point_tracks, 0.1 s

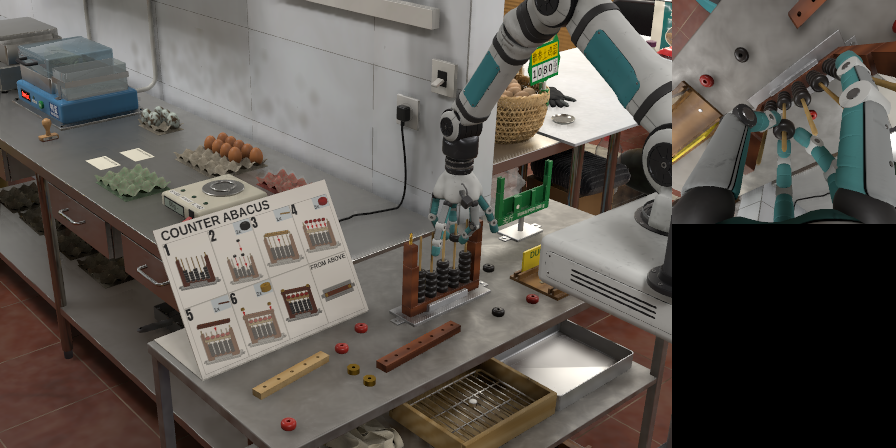R 260 23 1963, 1 91 41, -63 -31 71, 24, tips 0 -20 146, 90 -29 145, 12 16 146, -12 17 146, -90 -29 145. Base. Camera 987, 0 -91 -41
0: (457.3, 182.3, 1.914)
1: (462.2, 237.1, 1.947)
2: (447.4, 230.5, 1.979)
3: (0.000, -0.020, 0.146)
4: (0.090, -0.029, 0.145)
5: (0.012, 0.016, 0.146)
6: (-0.012, 0.017, 0.146)
7: (-0.090, -0.029, 0.145)
base: (0.000, 0.000, 0.000)

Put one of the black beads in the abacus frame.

0: (456.7, 192.4, 1.923)
1: (461.5, 246.9, 1.956)
2: (446.5, 239.9, 1.988)
3: (0.000, -0.021, 0.146)
5: (0.013, 0.017, 0.146)
6: (-0.012, 0.018, 0.146)
